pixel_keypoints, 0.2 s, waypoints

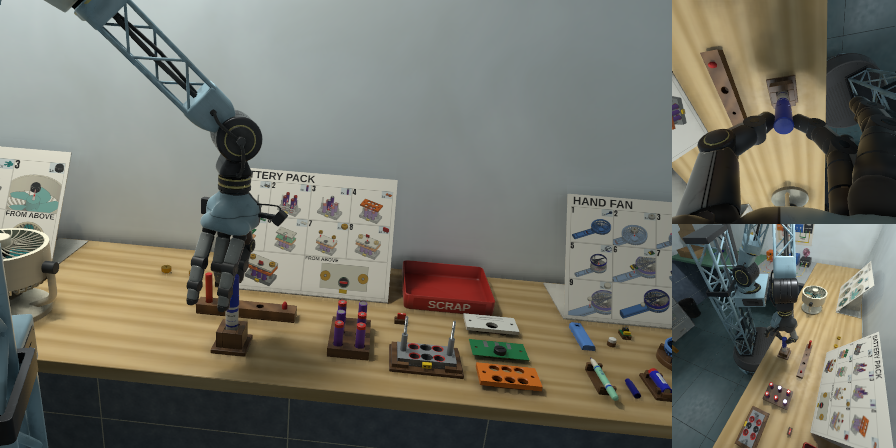R -201 103 1116, -8 94 34, -29 30 -91, 20, tips 0 -23 175, 30 94 176, 0 20 177, -30 96 176. Camera 654, 6 -93 -35

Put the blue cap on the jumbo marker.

R398487499399571493393578505t500515495i500500500m500474489r500501499
